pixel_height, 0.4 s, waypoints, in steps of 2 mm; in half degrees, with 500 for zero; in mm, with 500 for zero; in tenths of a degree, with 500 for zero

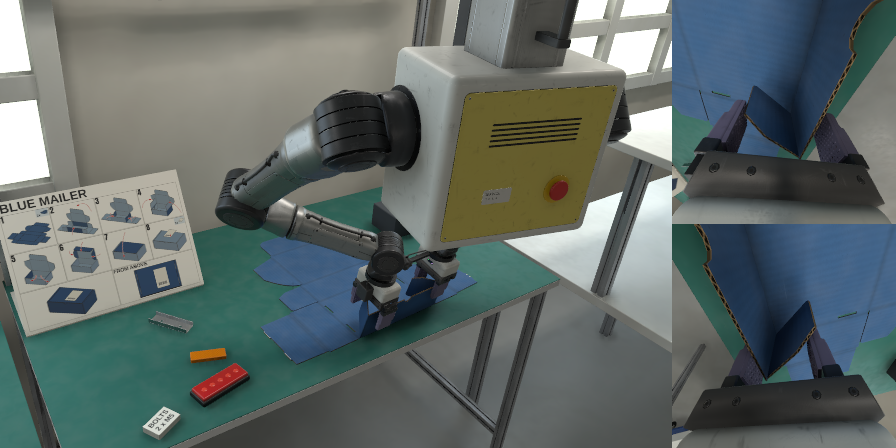R 290 865 1263, -11 98 14, -59 -18 78, 52. L 139 865 1147, -11 98 14, 60 18 -78, 84. Base. Camera 1733, 3 49 87, 100 -7 0

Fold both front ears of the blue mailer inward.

R424280435499500500531 L366304435501500500499 B500500500
